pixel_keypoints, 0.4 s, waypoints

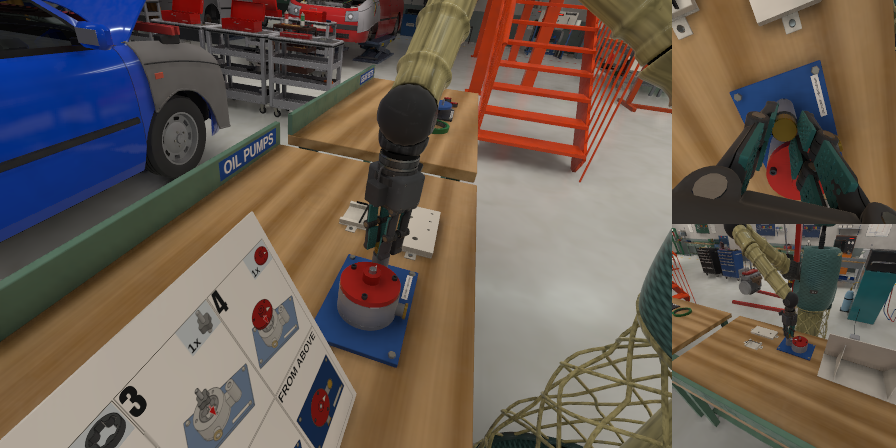R 87 33 652, -8 84 54, 58 48 -66, 25. Base. Camera 477, 8 -83 -55

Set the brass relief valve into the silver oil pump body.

R557440501547519501545536501 B500500500
